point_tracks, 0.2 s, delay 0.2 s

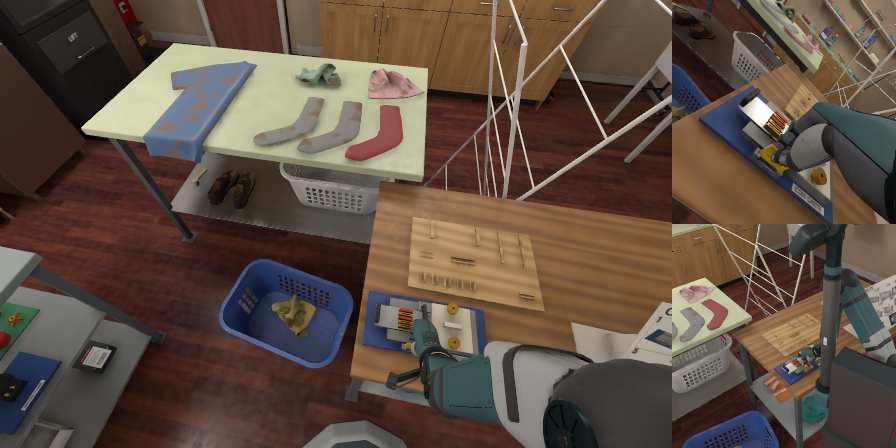R 190 290 718, 1 54 84, 17 -83 53, 0, tips 15 39 124, 20 53 126, 4 53 126. Base. Head 85 55. Camera 825, 0 -57 -82
0: (425.7, 331.2, 0.617)
1: (413.3, 347.2, 0.713)
2: (413.5, 338.6, 0.723)
3: (0.015, 0.039, 0.124)
4: (0.020, 0.053, 0.126)
5: (0.004, 0.053, 0.126)
base: (0.000, 0.000, 0.000)
head: (1.482, 0.958)

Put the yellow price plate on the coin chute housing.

0: (424.6, 332.3, 0.625)
1: (412.4, 348.0, 0.720)
2: (412.6, 339.5, 0.731)
3: (0.016, 0.056, 0.118)
4: (0.020, 0.041, 0.122)
5: (0.004, 0.048, 0.123)
head: (1.481, 0.959)
